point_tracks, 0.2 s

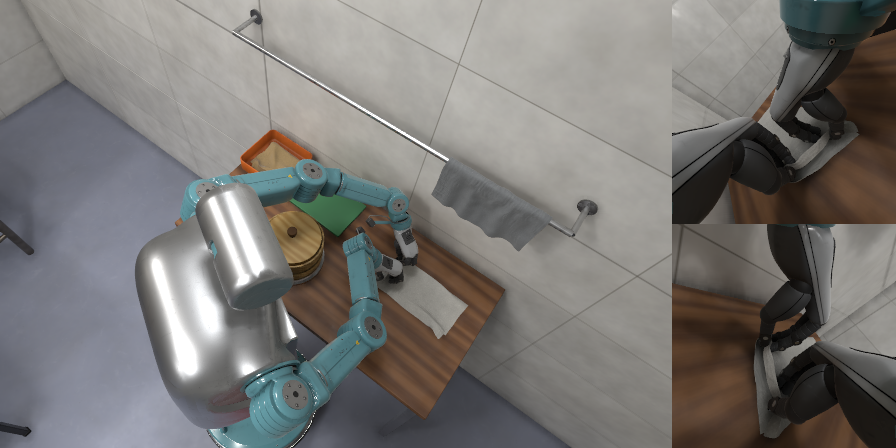R 162 169 1478, -3 51 86, 99 15 -5, 15, tips 15 32 124, 21 62 125, 5 62 125. L 211 113 1490, -5 50 86, -56 -73 39, 0, tips 15 -43 122, 22 -55 124, 4 -55 123. Base. Camera 1372, 6 -50 -87
0: (390.9, 259.4, 1.375)
1: (380.2, 275.0, 1.479)
2: (391.1, 276.8, 1.477)
3: (0.015, 0.032, 0.124)
4: (0.021, 0.062, 0.125)
5: (0.005, 0.062, 0.125)
10: (407.5, 240.7, 1.386)
11: (398.6, 255.8, 1.494)
12: (402.4, 260.5, 1.486)
13: (0.015, -0.043, 0.122)
14: (0.022, -0.055, 0.124)
15: (0.004, -0.055, 0.123)
base: (0.000, 0.000, 0.000)

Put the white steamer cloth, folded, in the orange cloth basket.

0: (389.9, 258.8, 1.374)
1: (377.7, 274.2, 1.479)
2: (391.9, 276.5, 1.476)
3: (0.015, 0.025, 0.124)
4: (0.021, 0.069, 0.125)
5: (0.004, 0.069, 0.125)
10: (407.5, 240.8, 1.386)
11: (398.6, 255.9, 1.494)
12: (402.4, 260.6, 1.486)
13: (0.017, -0.055, 0.117)
14: (0.020, -0.046, 0.121)
15: (0.004, -0.054, 0.123)
